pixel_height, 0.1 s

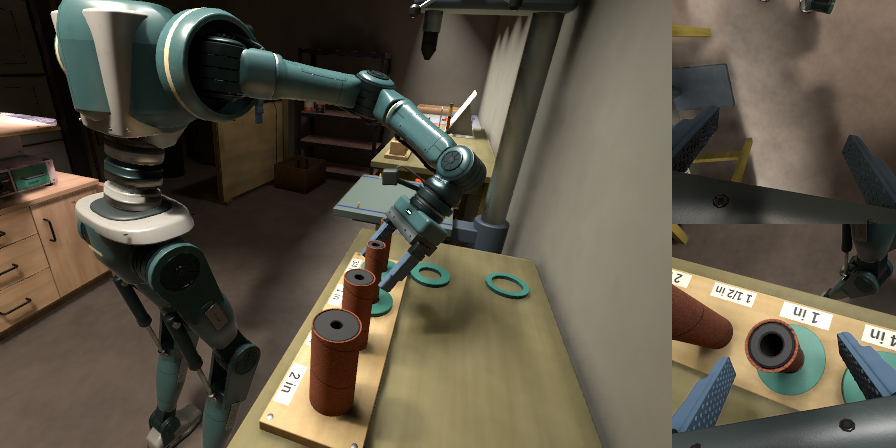R 90 318 512, -56 82 -12, -21 0 98, 91. L -258 167 1060, 0 100 0, -81 0 59, 110. Base. Camera 408, 2 43 90, 100 -6 0

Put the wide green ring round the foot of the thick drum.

R382239140500500501500 B500500500
